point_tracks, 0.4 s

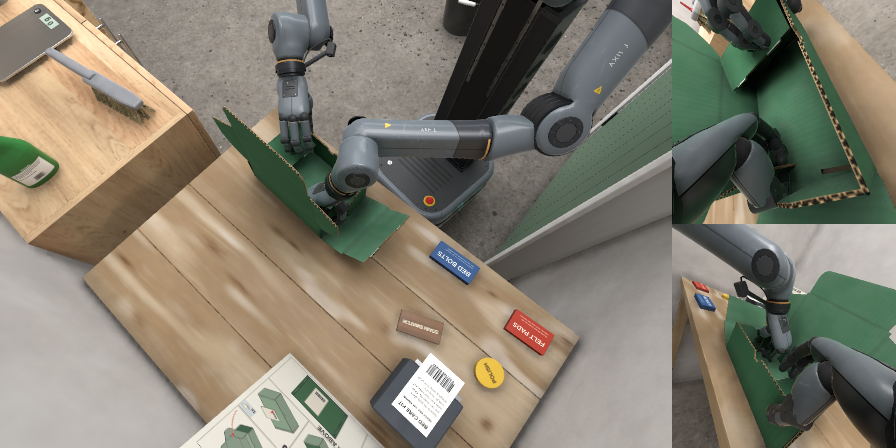R -66 -199 799, 14 64 76, -8 77 -63, 50, tips 18 17 123, 27 83 125, 6 84 124, -16 86 121. L -17 -12 803, 16 66 74, 90 20 -38, 0, tips 13 -29 109, 24 -42 100, 6 -45 64, -14 -43 56. Base. Camera 754, -2 -34 -94
0: (294.7, 89.7, 0.708)
1: (308.4, 128.8, 0.821)
2: (304.4, 147.3, 0.777)
3: (0.018, 0.017, 0.123)
4: (0.027, 0.083, 0.125)
5: (0.006, 0.084, 0.124)
6: (-0.016, 0.086, 0.121)
10: (317.3, 179.5, 0.714)
11: (331.4, 218.9, 0.799)
12: (323.7, 217.2, 0.806)
13: (0.013, -0.029, 0.109)
14: (0.024, -0.042, 0.100)
15: (0.006, -0.045, 0.064)
16: (-0.014, -0.043, 0.056)
base: (0.000, 0.000, 0.000)

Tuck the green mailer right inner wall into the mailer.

0: (293.4, 93.8, 0.709)
1: (307.4, 130.4, 0.823)
2: (304.7, 149.0, 0.784)
3: (0.017, 0.021, 0.123)
6: (-0.016, 0.081, 0.120)
10: (319.1, 183.5, 0.731)
11: (333.2, 221.4, 0.816)
12: (325.7, 219.7, 0.824)
13: (0.019, -0.052, 0.098)
14: (0.023, -0.036, 0.100)
15: (0.006, -0.044, 0.064)
16: (-0.013, -0.043, 0.056)
